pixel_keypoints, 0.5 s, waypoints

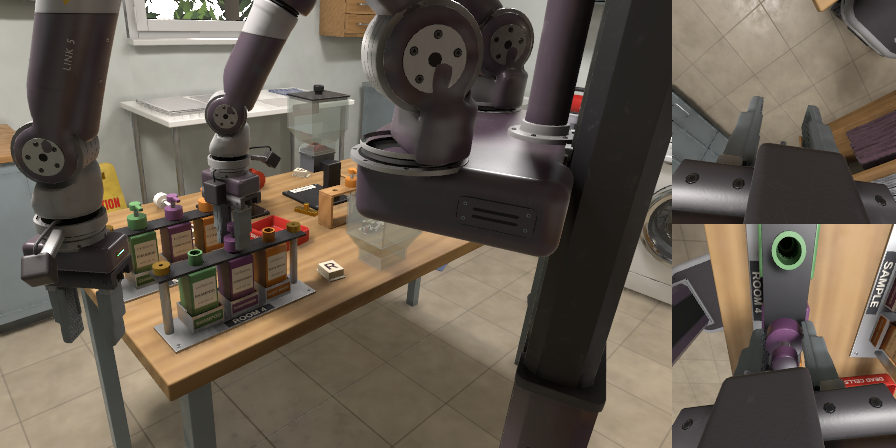R -183 25 857, -3 92 39, -82 -25 52, 35. L -291 127 574, -4 91 40, 100 6 -4, 41. Base. Camera 521, 3 -92 -40

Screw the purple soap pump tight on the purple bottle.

R394425500392528494403513507 L241521501 B500500500
